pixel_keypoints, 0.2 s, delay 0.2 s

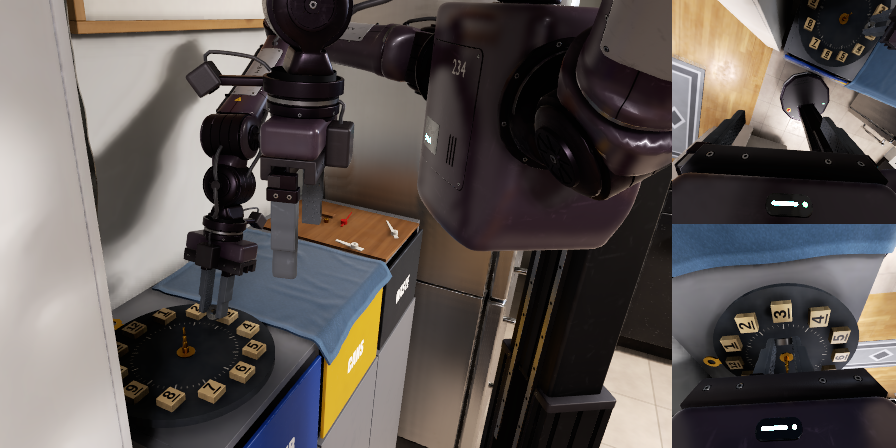R -204 139 840, -16 97 16, 90 21 -37, 23. L -35 11 493, -5 91 41, 15 -39 91, 110. Base. Camera 553, 5 -91 -40

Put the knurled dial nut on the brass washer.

R394530528364630486381639490 L466333501476479501447562501 B500500500
